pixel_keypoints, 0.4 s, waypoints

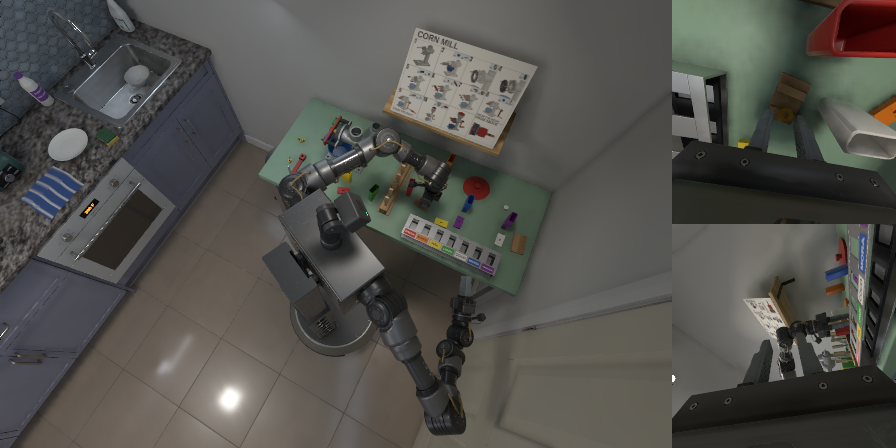R 492 209 1313, 16 -98 13, -4 12 99, 34. L 414 -98 1587, 5 38 92, 50 -81 31, 30. Base. Camera 1489, -5 -38 -92

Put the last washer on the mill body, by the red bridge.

R625629500 L594449509591461509587474508 B500500500
